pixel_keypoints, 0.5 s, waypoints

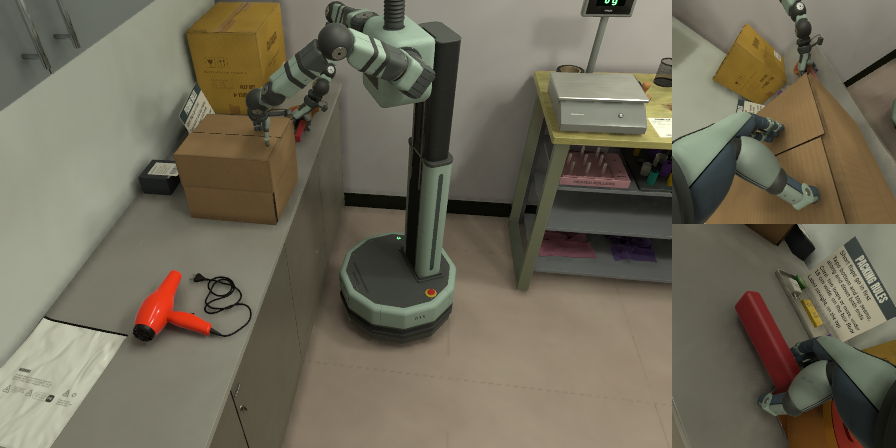R -146 -398 2164, 4 76 65, -98 16 -13, 45, tips 12 10 104, 18 68 105, 3 68 105, -11 69 102. L -227 -284 1642, 3 74 67, 24 65 -72, 81, tips 13 8 102, 18 -89 104, 3 -90 105, -10 -90 102. Base. Camera 1895, -4 -76 -64

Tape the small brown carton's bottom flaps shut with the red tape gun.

R462317498470355497459357498t500508500i500490500m500492500r500490500 L424319502431380502427356502t501499501i500500500m501501501r500500500 B500500500
